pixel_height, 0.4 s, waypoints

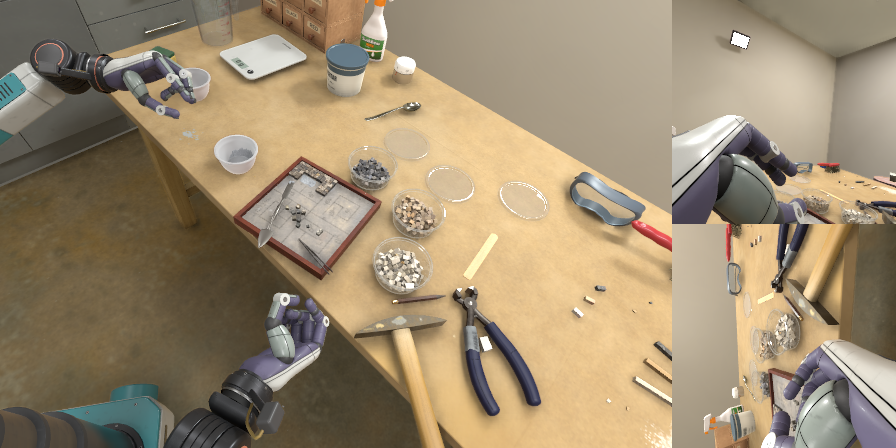R -5 492 230, 4 -26 96, 70 69 16, 2, tips 17 32 103, 19 61 103, 7 36 85, -9 31 77, -18 32 70. L -236 417 548, 74 42 -52, -66 55 -50, 22, tips 15 -27 122, 23 -64 123, 6 -64 123, -9 -32 78, -19 -32 71. Camera 635, 7 81 59, 100 -9 0

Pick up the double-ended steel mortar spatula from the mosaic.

R277276113501503533499t500505499i500497500m500500500r500500498l501500499 L195114203529509507496t500496500i500500500m500500500r500500500l501500500
